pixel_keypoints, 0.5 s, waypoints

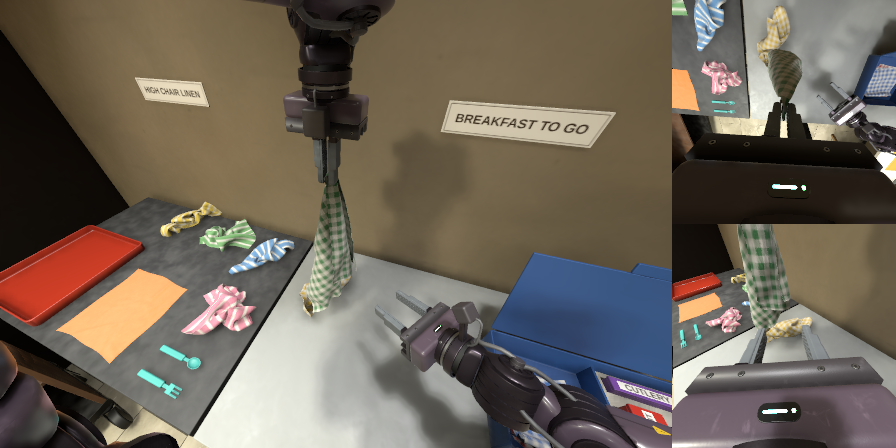R 116 167 469, -55 -26 80, 82 -37 44, 51. L -14 -83 384, 0 76 65, 94 23 -27, 8. Base. Head 12 40. Camera 688, 0 -76 -65

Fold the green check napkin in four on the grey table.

R595670516539619528556601503 L489308500498427502486424498 B500500500 E500501
